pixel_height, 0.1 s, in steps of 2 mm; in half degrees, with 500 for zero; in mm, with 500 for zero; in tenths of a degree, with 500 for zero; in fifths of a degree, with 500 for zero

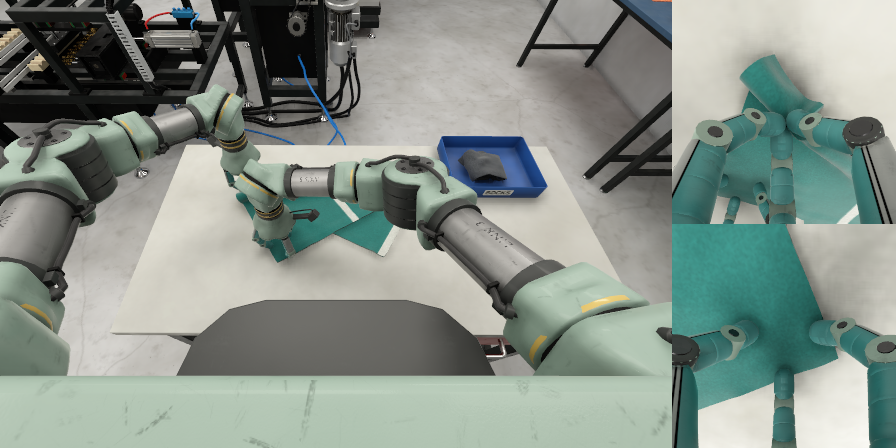R -138 649 354, 0 100 1, -41 1 -91, 46, tips 0 -31 147, 27 15 146, -26 15 147. L -228 602 501, 0 100 0, 8 0 100, 1, tips 0 11 144, 6 -4 143, -4 -5 142. Base. Head 0 57. Camera 1506, 0 84 54, 100 0 0

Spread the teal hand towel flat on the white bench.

R281243427500500500494t500504499i496498499m505497499 L250186452500500500516t500480487i478514481m521515481 B500500500
